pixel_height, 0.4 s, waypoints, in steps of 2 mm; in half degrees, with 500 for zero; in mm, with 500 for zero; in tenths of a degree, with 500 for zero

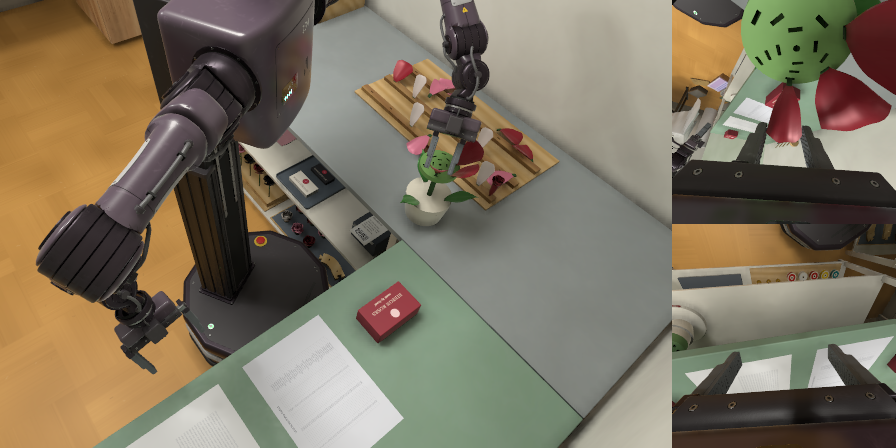R -253 992 391, 39 91 -15, 71 -19 68, 110. L 303 819 772, -23 72 -65, 95 1 -33, 43. Base. Camera 1822, 6 81 59, 100 -8 0

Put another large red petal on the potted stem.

L437169495500500500496 B500500500
